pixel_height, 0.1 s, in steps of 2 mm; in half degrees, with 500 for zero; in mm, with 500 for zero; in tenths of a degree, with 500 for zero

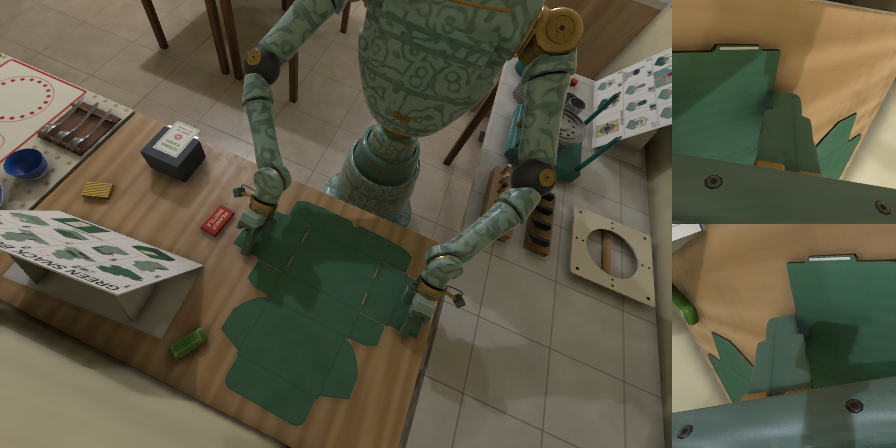R -147 812 314, -32 69 -65, 31 72 62, 0. L 269 812 113, -30 70 -65, -30 -71 -63, 0. Base. Camera 1587, 10 89 45, 99 -12 0

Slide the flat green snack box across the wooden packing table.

R251241386501500499500 L406320386501500499500 B500500500
